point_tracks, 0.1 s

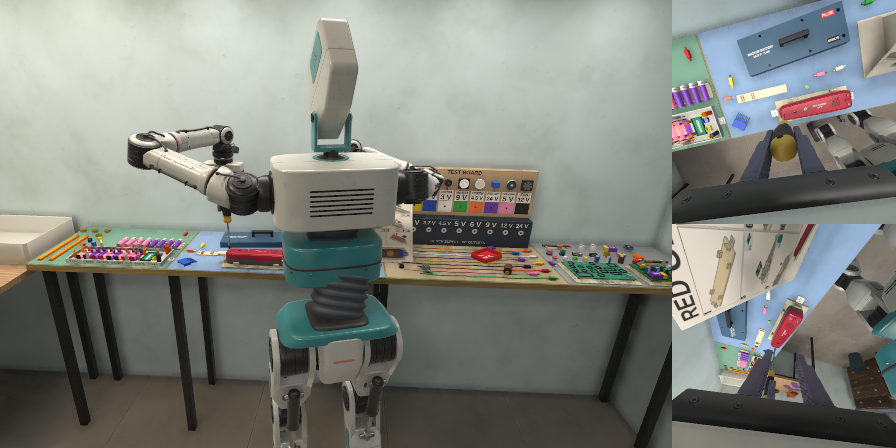R -116 -83 1536, -68 73 10, 24 35 -91, 44. L -390 -57 1502, -3 93 35, 99 7 -10, 35. Base. Camera 712, 2 -93 -35
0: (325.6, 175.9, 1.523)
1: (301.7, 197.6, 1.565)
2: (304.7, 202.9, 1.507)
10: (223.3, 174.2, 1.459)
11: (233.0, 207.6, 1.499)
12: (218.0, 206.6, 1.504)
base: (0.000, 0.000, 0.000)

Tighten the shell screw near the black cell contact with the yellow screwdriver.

0: (325.4, 175.9, 1.524)
1: (301.6, 197.6, 1.565)
2: (304.6, 202.9, 1.507)
10: (222.6, 175.5, 1.462)
11: (227.1, 208.8, 1.499)
12: (222.5, 207.8, 1.508)
